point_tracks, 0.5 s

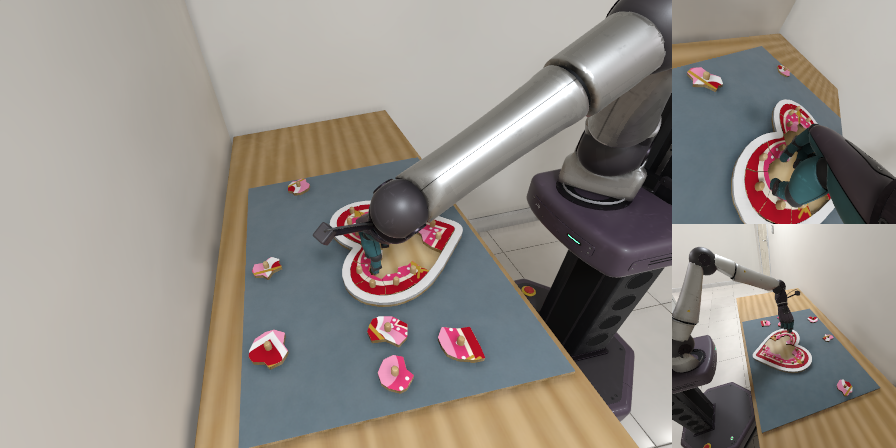R 70 70 668, 12 76 64, -20 -62 76, 15, tips 15 26 125, 15 68 126, 7 44 72, -10 40 65, -22 40 58. Base. Camera 561, -11 -76 -64
0: (367.4, 210.7, 0.591)
1: (373.7, 265.4, 0.655)
2: (368.6, 252.8, 0.681)
3: (0.015, 0.026, 0.125)
4: (0.015, 0.068, 0.126)
5: (0.007, 0.044, 0.072)
6: (-0.010, 0.040, 0.065)
7: (-0.022, 0.040, 0.058)
base: (0.000, 0.000, 0.000)

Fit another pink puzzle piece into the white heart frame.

0: (384.3, 263.1, 0.509)
1: (389.2, 319.7, 0.574)
2: (382.5, 303.1, 0.600)
5: (0.006, 0.044, 0.074)
6: (-0.010, 0.040, 0.066)
7: (-0.022, 0.040, 0.059)
